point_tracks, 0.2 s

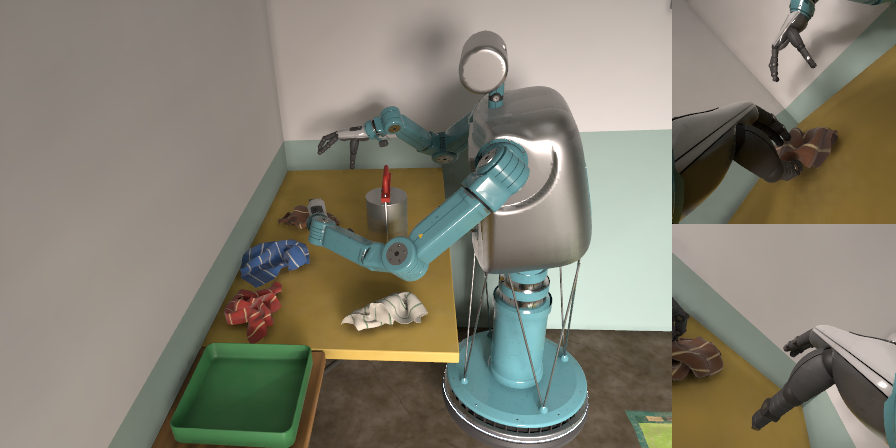R 1 -218 1845, -42 76 49, -90 -42 -11, 96, tips 15 -12 123, 22 105 125, 4 106 125. L -57 -13 1743, -7 34 94, 19 93 -32, 36, tips 15 -22 124, 21 -72 125, 4 -74 125. Base. Camera 865, -8 -87 -48
0: (351.1, 126.6, 1.786)
1: (351.1, 164.9, 1.852)
2: (319.6, 149.7, 1.839)
3: (0.015, -0.012, 0.123)
4: (0.022, 0.105, 0.125)
5: (0.004, 0.106, 0.125)
10: (318.2, 204.8, 1.630)
11: (318.3, 227.1, 1.734)
12: (315.1, 210.6, 1.752)
13: (0.015, -0.022, 0.124)
14: (0.021, -0.072, 0.125)
15: (0.004, -0.074, 0.125)
base: (0.000, 0.000, 0.000)

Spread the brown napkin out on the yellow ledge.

0: (351.0, 126.6, 1.786)
1: (351.0, 164.9, 1.852)
2: (319.5, 149.7, 1.839)
4: (0.022, 0.106, 0.124)
10: (318.4, 205.0, 1.631)
11: (318.0, 224.8, 1.738)
12: (315.8, 213.2, 1.750)
13: (0.016, -0.034, 0.122)
14: (0.021, -0.066, 0.124)
15: (0.004, -0.069, 0.125)
